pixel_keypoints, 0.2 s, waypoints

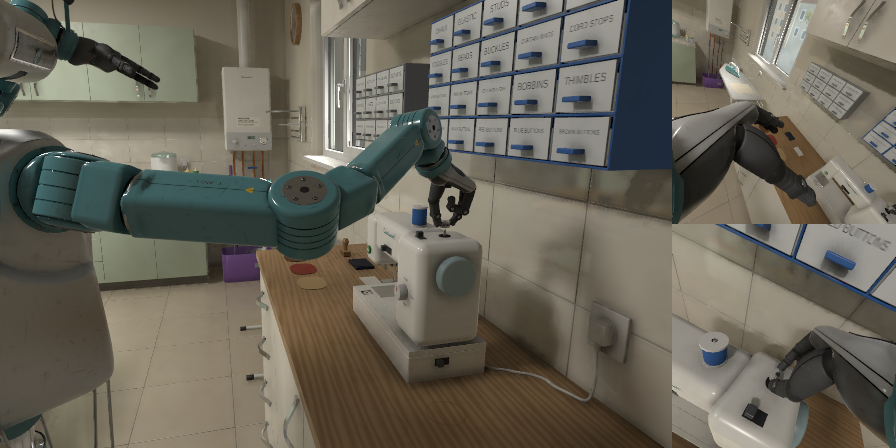R 219 -7 914, -7 85 53, 97 -7 24, 7, tips 16 31 124, 16 62 125, 7 44 66. L -419 -321 998, 88 47 4, -2 13 -99, 96, tips 15 12 123, 21 -106 124, 4 -106 125. Camera 503, 0 -98 -21

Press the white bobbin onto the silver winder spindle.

R621413500604495501612494500t500504499i500497499m500501500 L257238500
